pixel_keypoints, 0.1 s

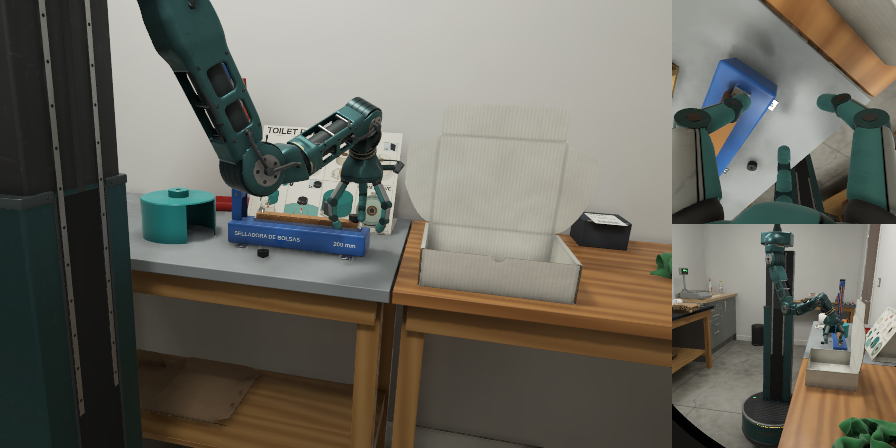R 53 -6 1107, -3 96 26, -13 25 -96, 88, tips 0 -52 153, 45 26 153, -45 26 152. Base. Camera 373, 4 -96 -26

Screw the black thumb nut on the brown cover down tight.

R516415503515486500511503506t500505499i500501500m501500500 B500500500
